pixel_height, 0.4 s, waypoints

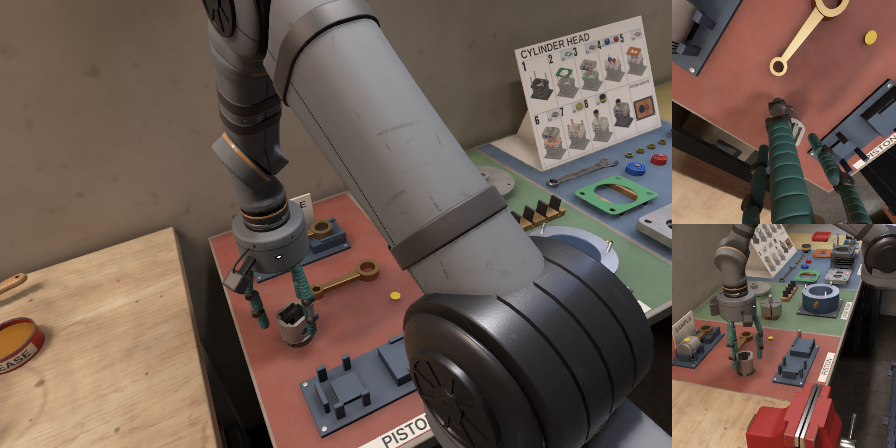R -132 522 451, -1 100 0, 96 1 30, 78. Camera 578, -7 61 79, 99 11 0

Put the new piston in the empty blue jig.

R305327041530500532500
